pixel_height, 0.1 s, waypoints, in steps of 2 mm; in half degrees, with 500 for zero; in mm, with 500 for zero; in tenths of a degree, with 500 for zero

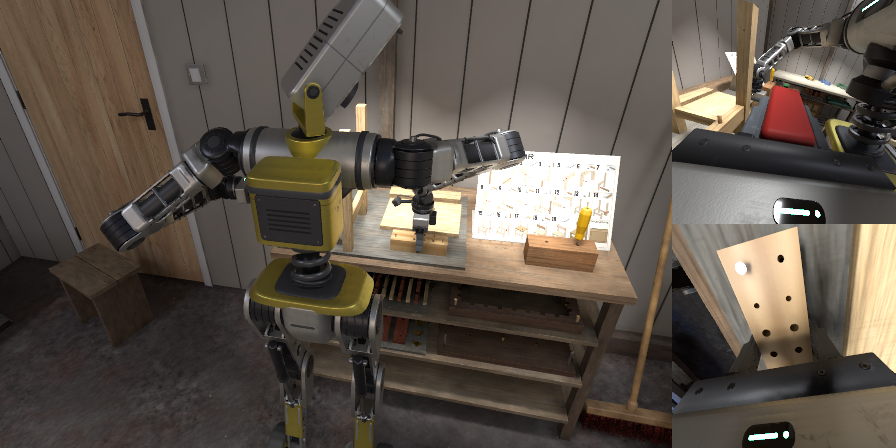R 238 822 1183, 0 100 0, 25 0 97, 60. L -177 563 1109, 100 -3 -9, -9 0 -100, 42. Base. Camera 1620, -2 53 85, 100 4 0

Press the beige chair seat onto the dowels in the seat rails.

R420235409500500500490 L282185529500500501490 B499500500
